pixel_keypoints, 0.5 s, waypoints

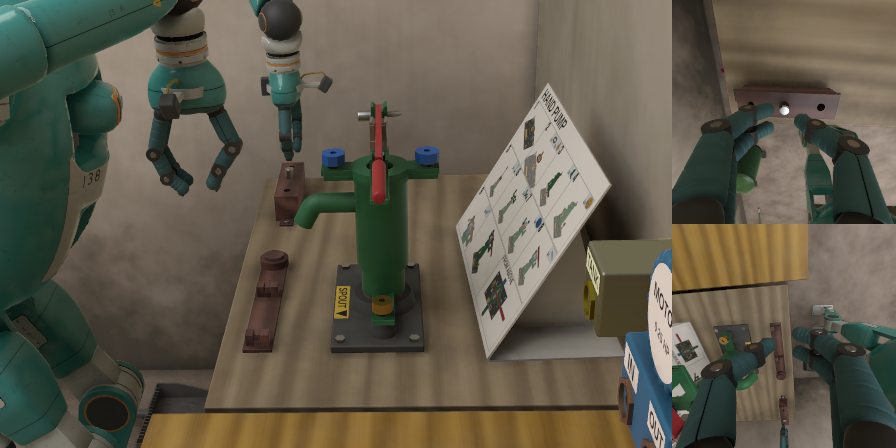R -166 -55 1187, 5 90 44, -100 2 9, 18, tips 0 -18 146, 12 17 147, -12 17 146. L -83 -138 1780, 5 90 44, -6 44 -90, 22, tips 0 20 145, 12 -19 147, -12 -19 147. Base. Camera 757, -4 -90 -44

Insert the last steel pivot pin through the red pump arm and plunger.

R350288500376430500349431500t500499500i500500500m500500499 L449323508452422510454410507t500499500i500501500m500500500 B500500500
